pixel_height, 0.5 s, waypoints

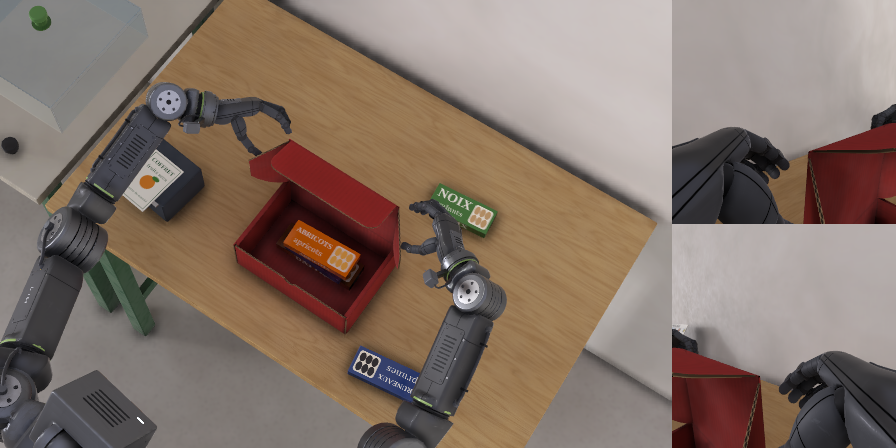R 157 1673 750, -67 63 40, 26 -30 92, 55, tips 12 5 104, 17 73 106, 3 73 105, -10 73 102, -22 72 92. L -92 1673 921, 61 64 -47, -76 30 -57, 55, tips 12 -6 105, 18 -73 105, 3 -74 106, -10 -73 102, -23 -75 92. Base. Camera 1905, 1 91 41, 100 -1 0

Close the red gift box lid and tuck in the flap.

R378235212500500500501t501501500i500500499m500500500r500500499l499503499 L277171213500500500500t500500500i500499500r500500500l500500500 B500500500
